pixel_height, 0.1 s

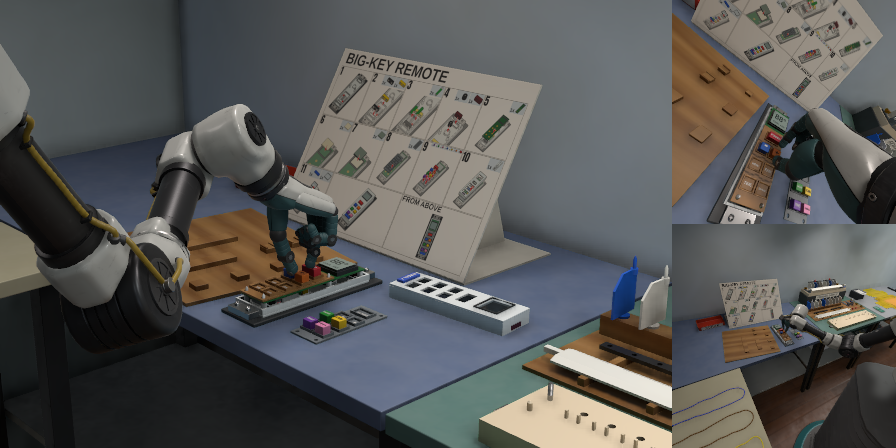R -50 522 1404, 4 100 4, 77 -5 63, 6, tips 15 32 124, 15 61 126, 6 44 74, -9 41 65, -22 39 59. Base. Camera 582, 0 32 95, 100 1 0

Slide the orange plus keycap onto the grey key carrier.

R300266052500500500501t500500500i500500500m500500500r500500500l500500499 B500500500
